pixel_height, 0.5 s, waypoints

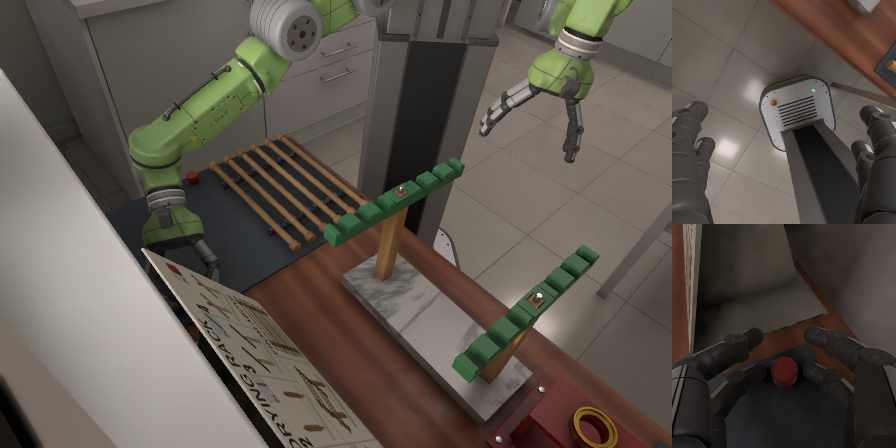R -204 616 410, 28 57 -77, -94 0 -34, 34, tips 18 -25 146, 18 25 147, -18 25 147, -18 -25 146. L 357 438 647, -12 99 -7, -95 -10 30, 126, tips 18 74 147, 18 -74 147, -18 -74 147, -18 74 147. Base. Camera 652, 4 72 69, 100 -5 0

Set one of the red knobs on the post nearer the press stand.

R188299036500500500486t500507500i500492500m500492500r500506500 L527136214500500500500 B500500500
